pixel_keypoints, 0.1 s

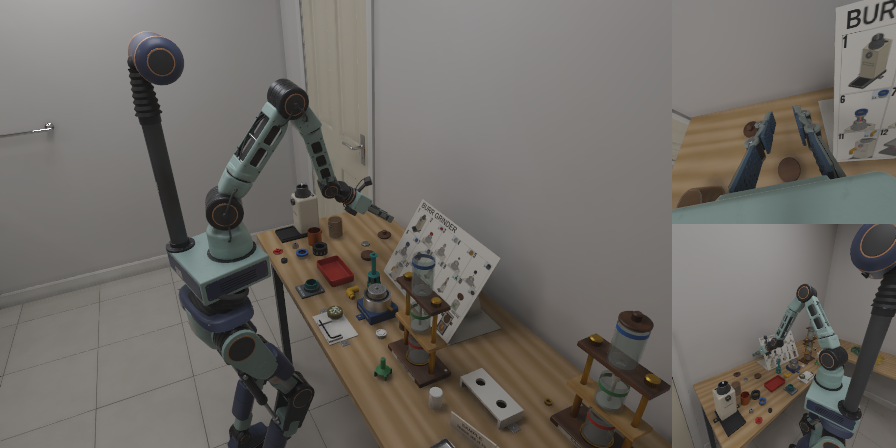R 180 -32 1671, 72 34 60, 46 40 -79, 34. Base. Camera 1737, -5 -88 -47

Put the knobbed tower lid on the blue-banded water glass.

R525468530542480532550487534 B500500500
